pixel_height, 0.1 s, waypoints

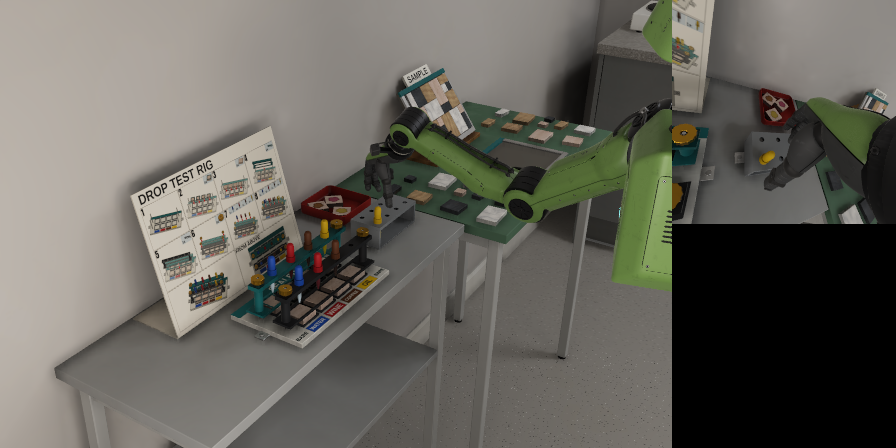R 96 849 1736, 0 100 0, -42 0 91, 69, tips 15 -1 126, 18 96 127, 4 70 119, -10 40 66. Base. Camera 972, 0 47 88, 100 0 0

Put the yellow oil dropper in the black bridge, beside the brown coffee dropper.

R378192123500501501527t500489498i505509498m503534506r500500500 B500500500
